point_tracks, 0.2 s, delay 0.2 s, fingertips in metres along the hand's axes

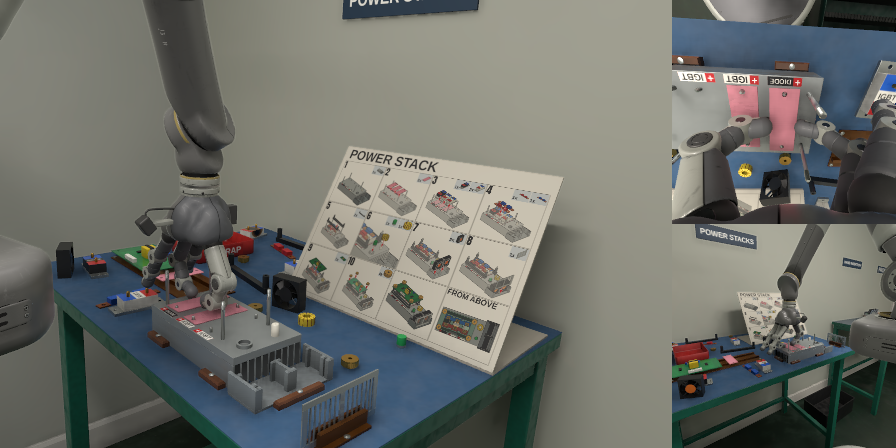R -220 123 864, -7 97 23, -70 -21 68, 27, tips 0 -27 158, 30 115 164, 0 23 160, -30 114 166. Base. Camera 391, 6 -97 -24
0: (198.7, 227.1, 0.836)
1: (205.9, 304.1, 0.848)
2: (190.6, 295.1, 0.880)
3 thumb: (0.000, -0.027, 0.158)
4 index: (0.030, 0.115, 0.164)
5 middle: (0.000, 0.023, 0.160)
6 ring: (-0.030, 0.114, 0.166)
base: (0.000, 0.000, 0.000)

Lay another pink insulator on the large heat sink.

0: (198.8, 227.0, 0.836)
1: (207.1, 304.6, 0.846)
2: (189.7, 294.4, 0.882)
3 thumb: (0.000, -0.030, 0.158)
4 index: (0.030, 0.117, 0.163)
5 middle: (0.000, 0.026, 0.160)
6 ring: (-0.030, 0.115, 0.165)
